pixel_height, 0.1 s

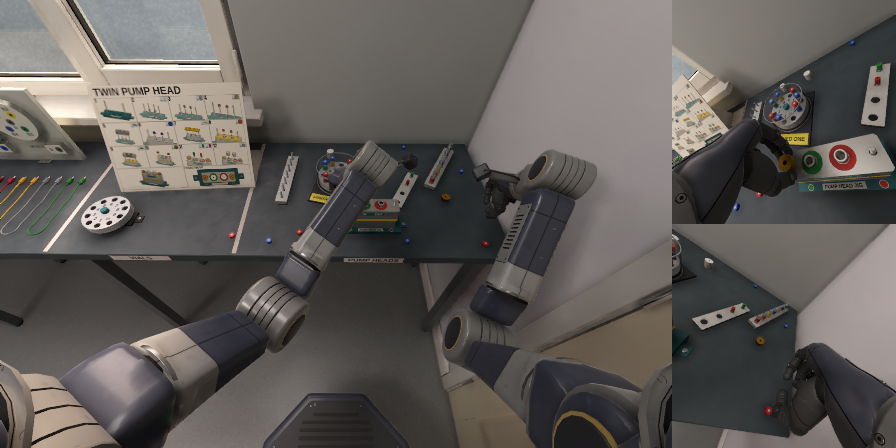R 362 507 440, -1 100 -1, 24 1 97, 5, tips 17 32 107, 18 62 108, 6 43 74, -9 40 66, -21 39 59. L 39 534 493, 0 100 -1, 34 -1 -94, 18, tips 16 -30 125, 24 -63 126, 6 -63 125, -9 -40 63, -21 -39 56. Base. Head 0 52. Camera 636, 0 79 61, 100 0 0

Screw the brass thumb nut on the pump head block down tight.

R485208128500500500499t500501499i500500500m500500500l500500500 L350200101500555499485t499488496i499507498m500505498r500500498l501499498 B500500500
